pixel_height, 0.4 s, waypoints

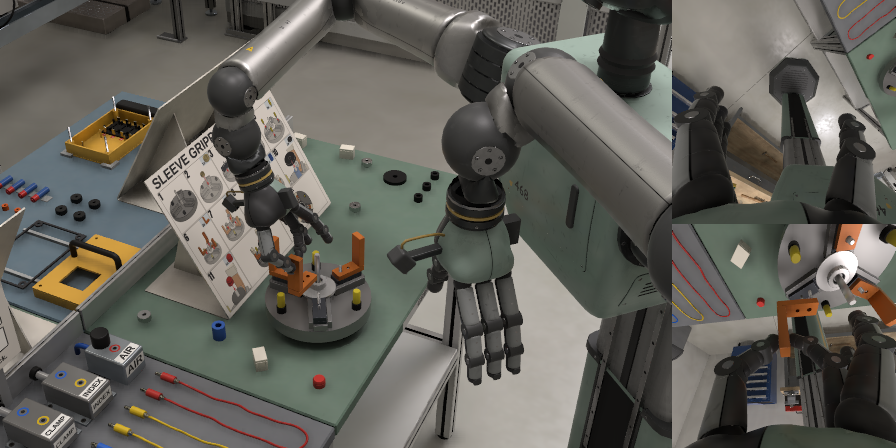R -79 925 1173, 35 91 -20, 49 0 87, 6, tips 0 -12 144, 23 78 145, 0 11 146, -23 77 145. L 138 679 751, 0 100 0, -34 0 94, 126, tips 0 76 145, 23 -74 147, 0 -74 147, -23 -74 147. Base. Camera 1119, 0 59 81, 100 1 0

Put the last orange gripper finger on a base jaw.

R313270178501437500494t500518491i500500500m500471483r500501500 L463320439500500500500 B500500500
